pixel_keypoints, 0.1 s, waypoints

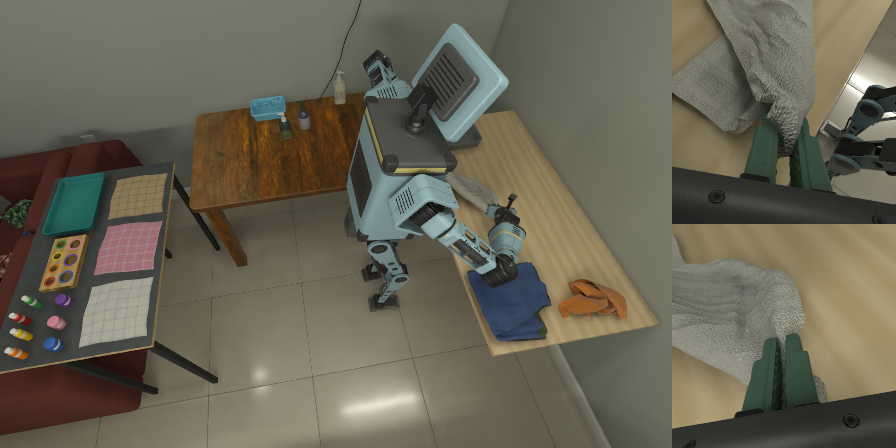R 733 -81 1614, 20 -33 92, 97 16 -16, 5. L 478 -346 1777, 41 88 24, -84 47 -27, 11. Base. Camera 2207, -4 -55 -83

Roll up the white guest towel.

R670472486660460487666461487 L589351488596386489598385487 B500500500
